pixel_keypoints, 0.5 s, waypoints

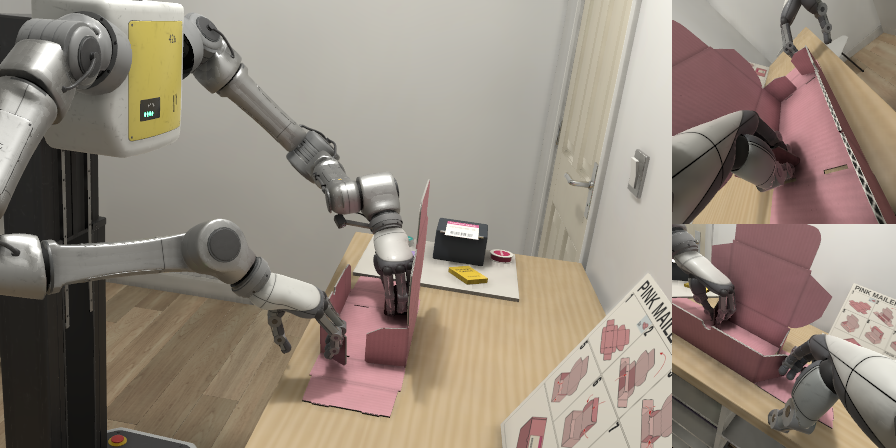R -46 190 1119, 11 85 52, 99 -7 -10, 54, tips 13 16 134, 25 85 135, 7 86 135, -11 86 132. L 113 159 1343, 13 96 23, -16 -21 96, 0, tips 18 -45 133, 26 -58 136, 7 -58 134, -11 -57 131. Base. Camera 559, 9 -95 -30

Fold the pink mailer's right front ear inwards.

R491558549464647537510658534t499500500i500501500m500500500r500500500 L549543504555627507557634503t502479491i497515494m499507497r500503499 B500500500
